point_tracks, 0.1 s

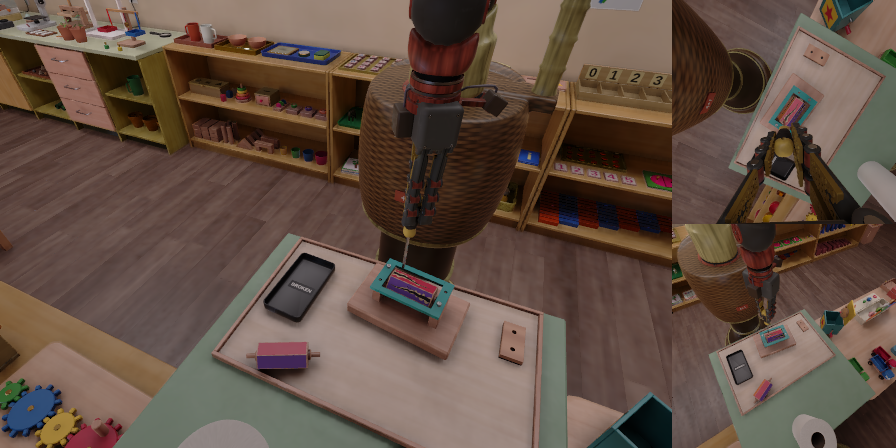R 123 -27 584, 0 76 65, 9 65 -76, 24. Camera 1312, 0 -76 -65
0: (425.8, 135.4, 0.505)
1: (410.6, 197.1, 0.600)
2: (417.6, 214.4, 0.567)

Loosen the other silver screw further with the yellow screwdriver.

0: (420.2, 133.1, 0.510)
1: (412.1, 196.7, 0.601)
2: (406.2, 209.2, 0.576)
